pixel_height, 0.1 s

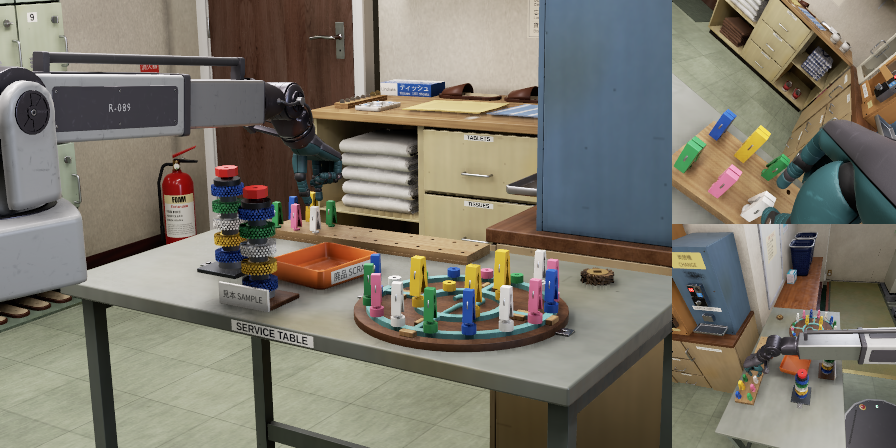R -58 451 2055, 0 100 0, 56 0 83, 7, tips 15 29 122, 15 66 123, 6 36 86, -8 32 78, -18 33 71. Base. Camera 542, -1 24 97, 100 3 0

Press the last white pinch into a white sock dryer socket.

R313206070500500500493t500505500i501495499m500500500r500500500l500500501 B500500500
